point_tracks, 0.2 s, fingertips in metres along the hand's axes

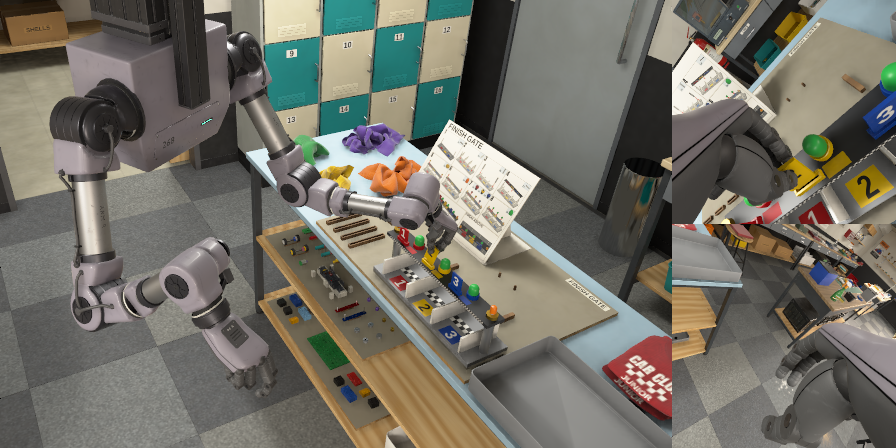R -151 272 1145, -5 82 57, 86 32 -40, 43, tips 15 18 124, 23 76 125, 5 76 125, -11 40 65, -27 38 59. L 254 66 1702, -23 76 61, -86 13 -49, 0, tips 15 -40 124, 21 -54 125, 5 -54 125, -12 -42 56, -28 -39 51. Base. Camera 1203, 4 -82 -57
0: (246.2, 328.6, 1.077)
1: (234.0, 371.6, 1.157)
2: (262.9, 386.5, 1.132)
3 thumb: (0.015, 0.018, 0.124)
4 index: (0.023, 0.076, 0.125)
5 middle: (0.005, 0.076, 0.125)
6 ring: (-0.011, 0.040, 0.065)
7 little: (-0.027, 0.038, 0.059)
10: (448.2, 212.9, 1.630)
11: (429.7, 249.1, 1.697)
12: (435.7, 247.9, 1.707)
13 thumb: (0.015, -0.040, 0.124)
14 index: (0.021, -0.054, 0.125)
15 middle: (0.005, -0.054, 0.125)
16 ring: (-0.012, -0.042, 0.056)
17 little: (-0.028, -0.039, 0.051)
base: (0.000, 0.000, 0.000)

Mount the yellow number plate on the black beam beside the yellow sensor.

0: (246.1, 328.8, 1.077)
1: (234.0, 371.7, 1.157)
2: (262.8, 386.6, 1.132)
6 ring: (-0.012, 0.040, 0.065)
10: (448.0, 214.0, 1.632)
11: (429.5, 250.1, 1.699)
12: (435.6, 249.0, 1.709)
13 thumb: (0.017, -0.056, 0.118)
14 index: (0.020, -0.046, 0.122)
15 middle: (0.005, -0.047, 0.121)
16 ring: (-0.012, -0.042, 0.057)
17 little: (-0.027, -0.039, 0.052)
